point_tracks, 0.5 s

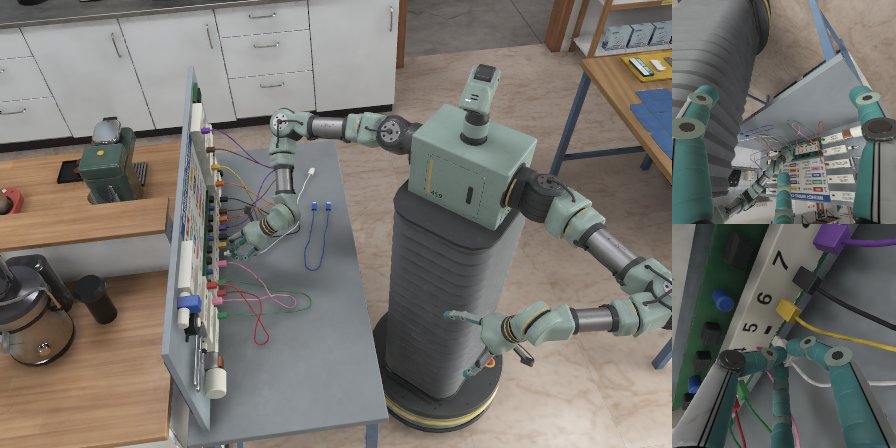R -335 88 1815, -76 50 42, 64 46 62, 6, tips 0 -5 142, 13 4 145, -14 4 144. L 330 282 1352, -38 32 87, -21 88 -42, 142, tips 0 82 147, 71 -41 147, -71 -41 147. Base. Camera 1491, -4 -67 -74
0: (258.3, 232.0, 1.764)
1: (229.6, 248.3, 1.807)
2: (235.6, 251.7, 1.823)
3: (0.000, -0.005, 0.142)
4: (0.013, 0.004, 0.145)
5: (-0.014, 0.004, 0.144)
10: (501.8, 331.2, 1.248)
11: (466.7, 371.9, 1.318)
12: (474.0, 307.3, 1.386)
13: (0.000, 0.082, 0.147)
14: (0.071, -0.041, 0.147)
15: (-0.071, -0.041, 0.147)
base: (0.000, 0.000, 0.000)

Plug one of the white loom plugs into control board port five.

0: (257.6, 232.1, 1.766)
1: (227.4, 247.8, 1.803)
2: (236.5, 252.9, 1.828)
3: (0.000, -0.005, 0.143)
4: (-0.024, -0.003, 0.117)
5: (0.023, -0.003, 0.116)
10: (501.8, 331.2, 1.248)
11: (466.7, 371.9, 1.318)
12: (474.0, 307.4, 1.386)
